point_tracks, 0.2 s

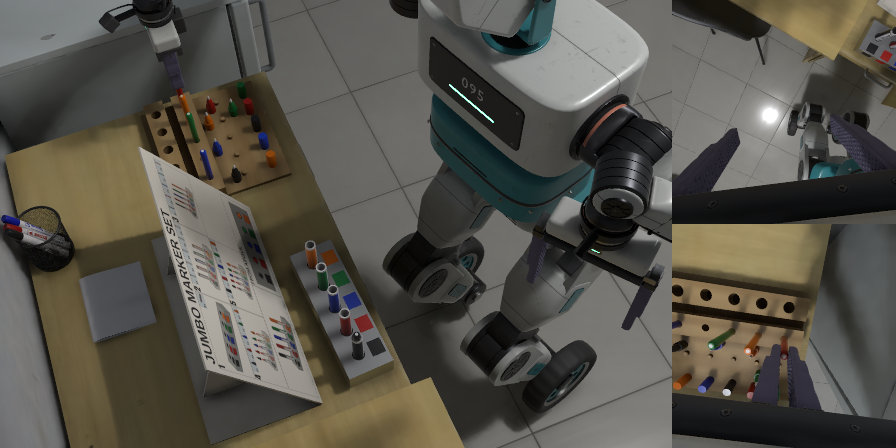R -311 -282 1741, 6 54 84, -36 -77 53, 11. L 333 97 1219, 6 54 84, -84 -43 33, 128. Base. Camera 1398, -6 -54 -84
0: (161.1, 33.4, 1.640)
1: (176.9, 83.4, 1.733)
2: (172.8, 72.5, 1.749)
10: (596.9, 248.1, 1.118)
11: (530.5, 269.8, 1.243)
12: (631.9, 319.3, 1.194)
base: (0.000, 0.000, 0.000)

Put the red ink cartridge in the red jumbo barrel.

0: (158.5, 24.5, 1.621)
1: (174.3, 75.1, 1.714)
2: (170.6, 65.2, 1.729)
10: (596.9, 248.1, 1.118)
11: (530.5, 269.8, 1.243)
12: (632.0, 319.3, 1.194)
